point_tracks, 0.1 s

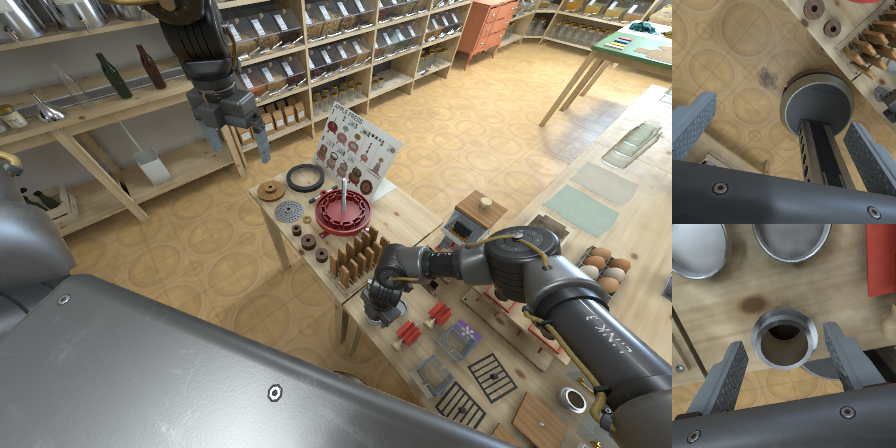R 124 283 770, 0 60 80, 63 62 -47, 66. L -204 -157 524, 0 61 80, 95 26 -20, 110. Base. Camera 832, 0 -60 -80
0: (380.0, 300.2, 0.674)
1: (365.2, 303.1, 0.790)
2: (384.5, 324.9, 0.750)
10: (217.9, 91.2, 0.429)
11: (266.4, 155.7, 0.512)
12: (213.3, 143.4, 0.537)
base: (0.000, 0.000, 0.000)

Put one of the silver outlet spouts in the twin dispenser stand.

0: (380.3, 300.2, 0.675)
1: (368.2, 306.3, 0.784)
2: (381.7, 321.4, 0.756)
10: (218.0, 91.2, 0.429)
11: (266.5, 155.7, 0.512)
12: (213.4, 143.4, 0.537)
